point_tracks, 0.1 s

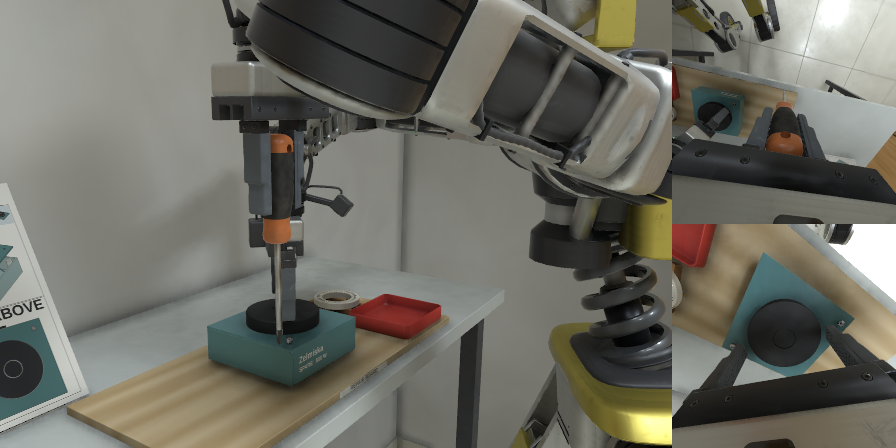R -75 104 846, 0 98 19, 19 19 -96, 110. L -57 -24 561, 0 98 19, -56 16 -81, 33. Base. Camera 368, 0 -98 -19
0: (280.4, 212.8, 0.823)
1: (277.5, 283.2, 0.909)
2: (286.7, 311.7, 0.784)
10: (271.9, 65.3, 0.538)
11: (255.8, 201.2, 0.540)
12: (292.1, 194.0, 0.583)
base: (0.000, 0.000, 0.000)

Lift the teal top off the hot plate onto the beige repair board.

0: (280.5, 222.9, 0.825)
1: (277.3, 292.2, 0.911)
2: (286.3, 322.2, 0.785)
10: (271.9, 65.1, 0.538)
11: (259.4, 200.3, 0.544)
12: (289.0, 194.5, 0.578)
